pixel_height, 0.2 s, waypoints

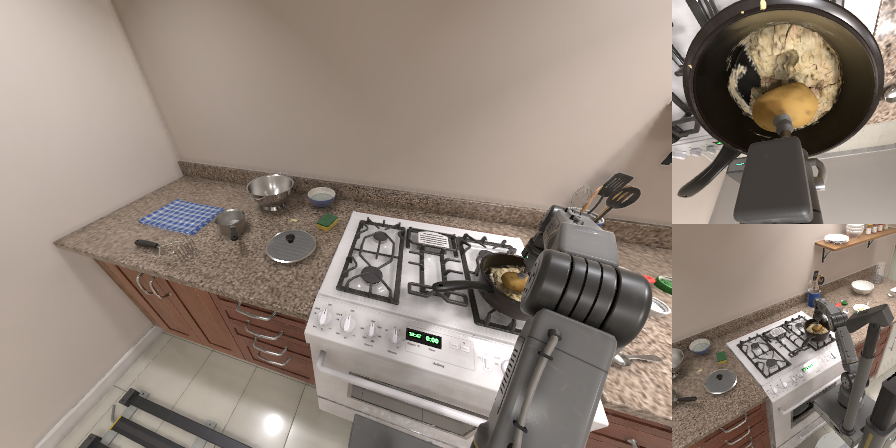R 549 520 435, 0 100 0, 96 0 -29, 0. Base. Camera 650, 0 60 80, 100 0 0

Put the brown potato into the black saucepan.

R521277127500500500500 B500500500
